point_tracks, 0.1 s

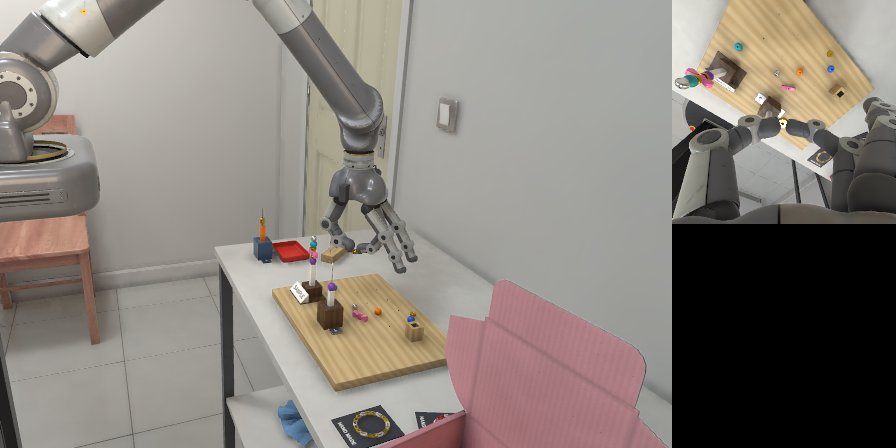R 41 54 1080, -1 94 34, 87 18 -46, 5, tips 0 -16 158, 30 108 169, 0 12 159, -30 109 169. Base. Camera 602, 5 -94 -35
0: (356.7, 192.7, 1.039)
1: (349.6, 248.3, 1.086)
2: (360.6, 250.8, 1.074)
3: (0.000, -0.016, 0.158)
4: (0.030, 0.108, 0.169)
5: (0.000, 0.012, 0.159)
6: (-0.030, 0.109, 0.169)
base: (0.000, 0.000, 0.000)

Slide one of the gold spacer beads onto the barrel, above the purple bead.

0: (340.6, 193.6, 1.021)
1: (335.0, 250.6, 1.066)
2: (343.7, 252.7, 1.057)
3: (0.000, -0.014, 0.157)
5: (0.000, 0.009, 0.158)
6: (-0.030, 0.108, 0.169)
